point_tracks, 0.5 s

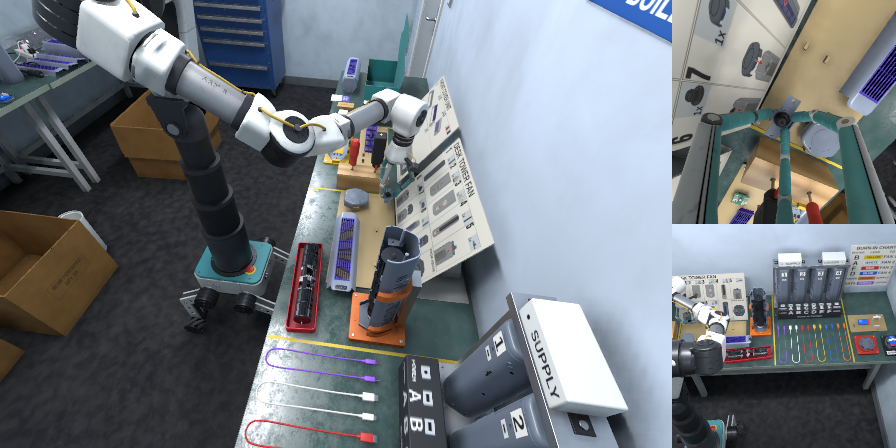R 175 -105 1023, -9 67 74, -99 -15 2, 26, tips 0 -25 199, 13 11 198, -14 10 199. Base. Camera 754, 4 -67 -74
0: (394.5, 163.7, 0.934)
1: (393.0, 193.3, 1.022)
2: (379.5, 191.3, 1.023)
3: (0.000, -0.025, 0.199)
4: (0.013, 0.011, 0.198)
5: (-0.014, 0.010, 0.199)
base: (0.000, 0.000, 0.000)

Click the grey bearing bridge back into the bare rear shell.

0: (394.8, 163.0, 0.916)
1: (391.0, 192.9, 1.004)
2: (381.7, 191.5, 1.005)
3: (0.000, -0.011, 0.196)
4: (0.009, 0.000, 0.195)
5: (-0.010, -0.002, 0.196)
